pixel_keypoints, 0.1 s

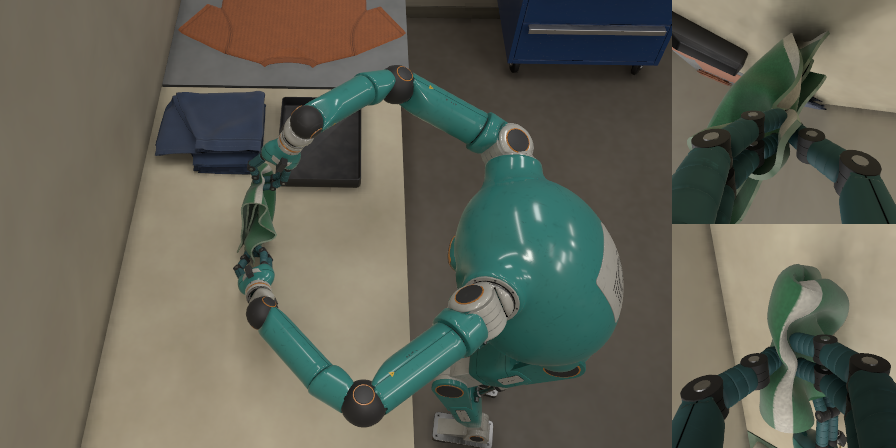R -180 -104 1784, -50 50 71, 87 29 40, 4, tips 0 -8 144, 12 12 146, -12 13 146. L -206 72 1814, -20 -52 83, -88 46 8, 0, tips 0 8 147, 12 -6 147, -12 -6 148. Base. Camera 1651, 0 -58 -81

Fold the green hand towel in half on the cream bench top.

R450396509423436509430439507t500514493i500488495m500489496 L421586487412545488418539487t500483493i500511495m500514494 B500500500
